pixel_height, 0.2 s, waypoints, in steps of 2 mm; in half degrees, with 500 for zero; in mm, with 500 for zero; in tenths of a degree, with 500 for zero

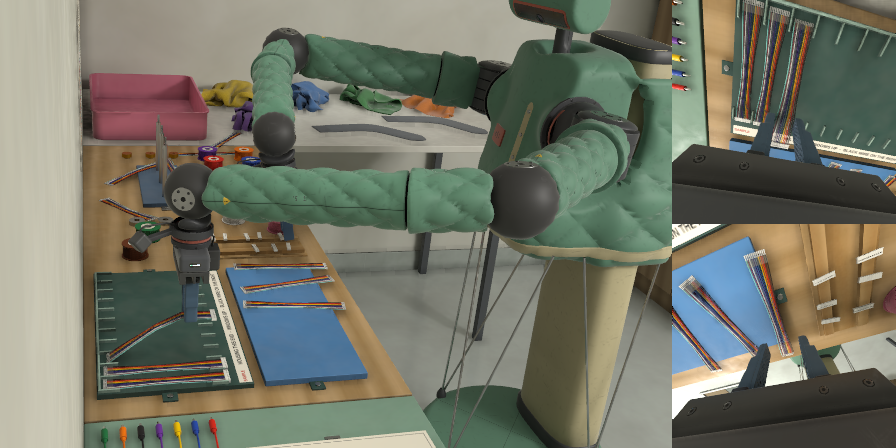R -44 671 1623, 18 98 3, -17 0 98, 41. L -185 670 1242, 0 100 -1, -26 1 96, 26. Base. Camera 1545, 3 37 93, 100 -9 0

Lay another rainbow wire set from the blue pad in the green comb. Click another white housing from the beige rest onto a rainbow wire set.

R284227429507503461504 L195324423500500500474 B500500500
